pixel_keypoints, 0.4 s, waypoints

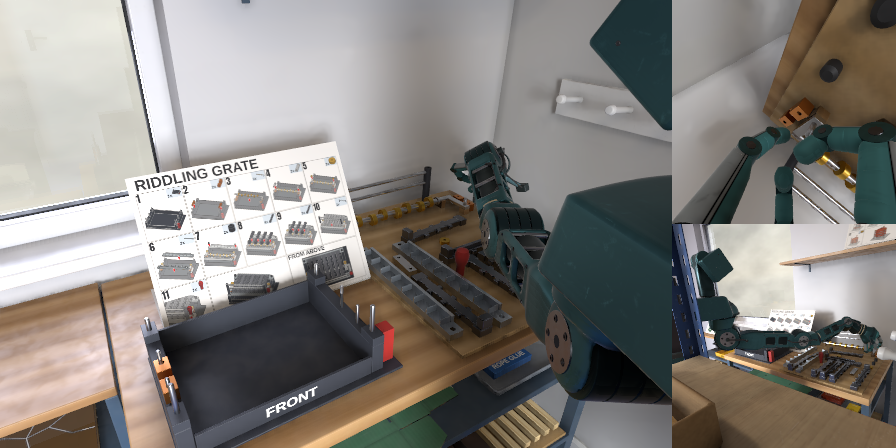R 362 -94 1217, -7 33 94, -87 44 -22, 10, tips 0 0 152, 18 10 112, -17 10 113. Base. Camera 562, -1 -89 -46

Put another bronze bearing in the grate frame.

R651420503639442503627452502t500500500i500500500m500500500 B500500500
